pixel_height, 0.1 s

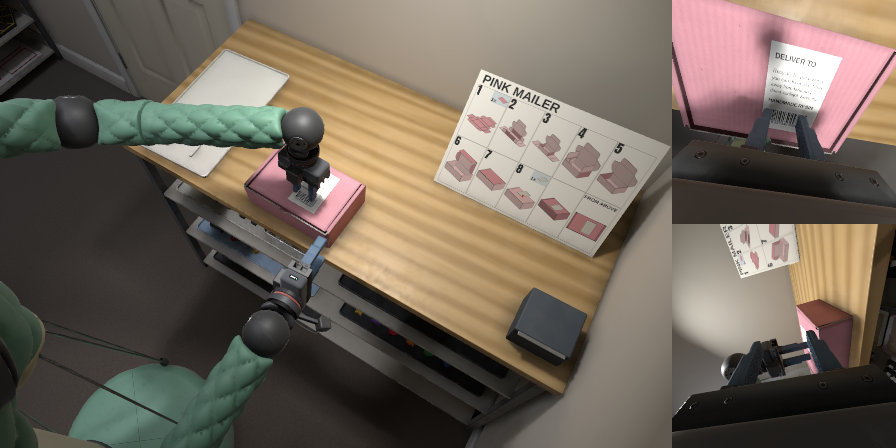R -49 942 456, 46 14 88, -8 99 -12, 60. L -90 997 642, -5 100 -7, 82 0 -57, 35. Base. Camera 1095, -1 87 48, 100 2 0

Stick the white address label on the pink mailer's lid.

R318251154500500500500 L300195094500500500500 B500500500
